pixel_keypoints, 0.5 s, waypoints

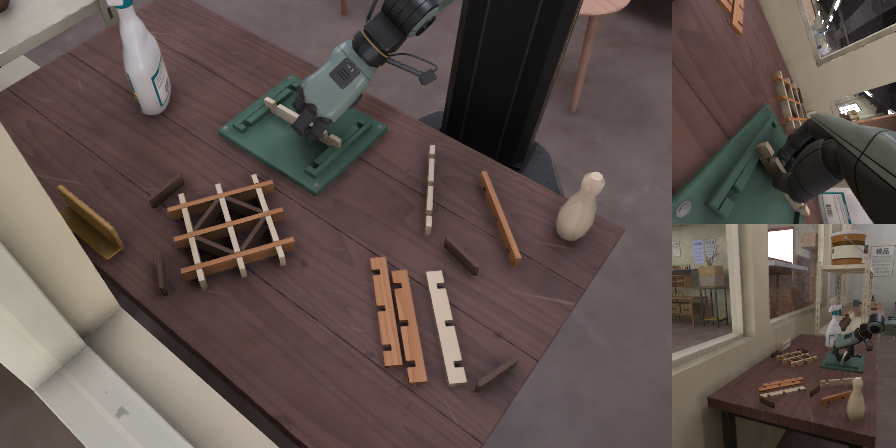R -40 -173 1051, -40 32 86, -61 60 -51, 3, tips 19 43 148, 30 65 150, 7 65 150, -14 52 67. Base. Camera 777, -2 -59 -80

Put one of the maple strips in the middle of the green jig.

R504304501482348502472361500t500498500i501503500m501503500r500499500
